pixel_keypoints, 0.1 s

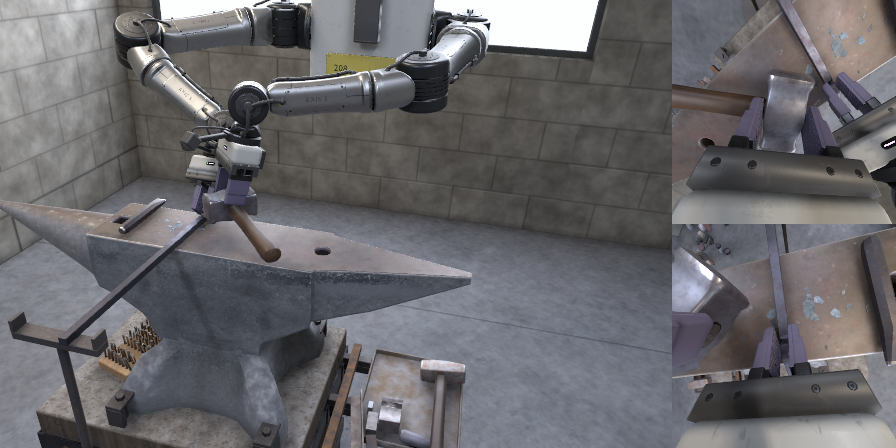R -270 -34 1075, -21 93 -29, -97 -15 21, 14. L -201 -60 1002, -26 91 32, -47 -41 78, 49. Base. Camera 914, 4 -89 -45

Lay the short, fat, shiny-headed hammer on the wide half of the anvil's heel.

R384396499373476501364473498 L423360487405443485414461491
